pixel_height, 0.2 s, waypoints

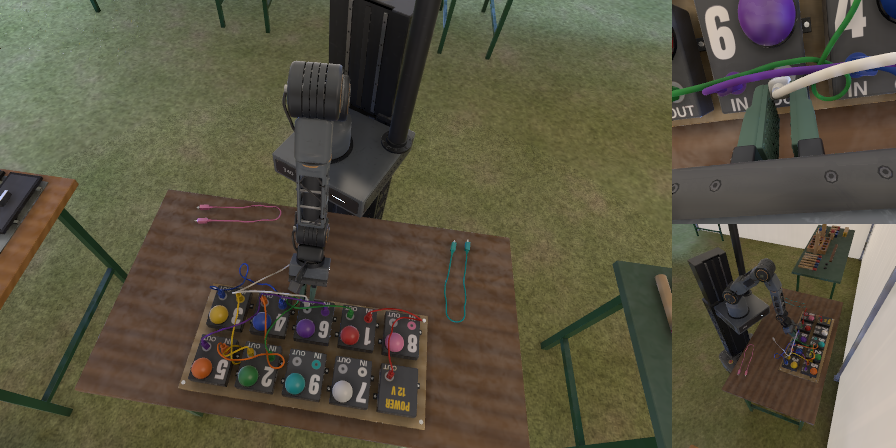R -40 969 397, -6 87 -49, -99 0 14, 13. Base. Camera 1058, 3 84 53, 100 -3 0

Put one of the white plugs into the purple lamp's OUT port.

R307298062499501500487 B500500500
